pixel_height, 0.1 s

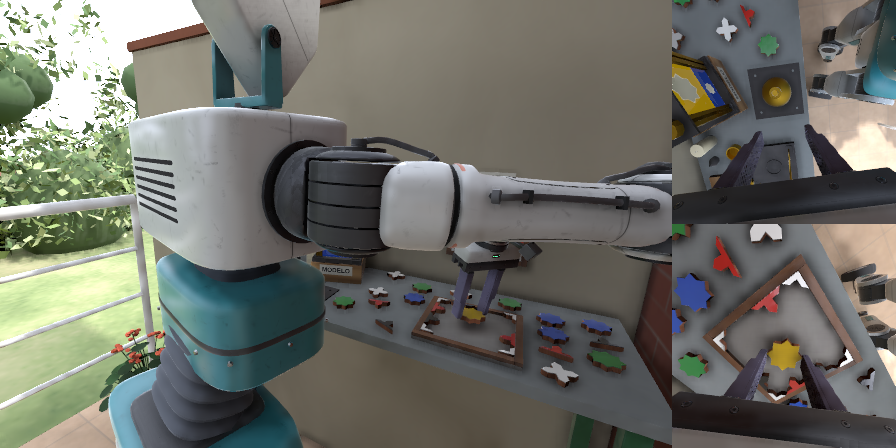R 309 342 663, -6 98 19, -96 0 -27, 57. L -150 200 851, 0 100 0, -48 0 -88, 70. Base. Camera 390, 0 22 98, 100 -2 0

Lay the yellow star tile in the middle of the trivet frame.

R469309046500500500490 L279225190500500500500
